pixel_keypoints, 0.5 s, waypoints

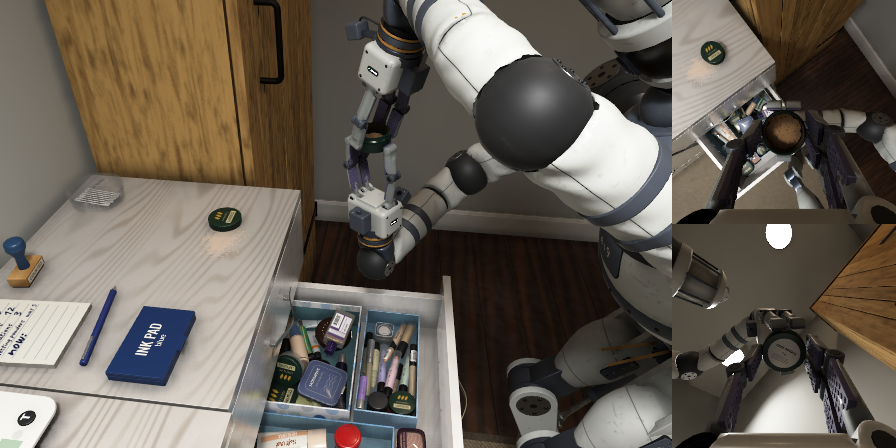R 58 -115 797, -6 -79 -61, -71 -39 59, 54. L 55 -142 777, -18 61 77, 70 -47 53, 54. Camera 812, 1 -80 -60

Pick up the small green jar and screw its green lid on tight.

R537480499551397504522379495 L558256500554342505516375495
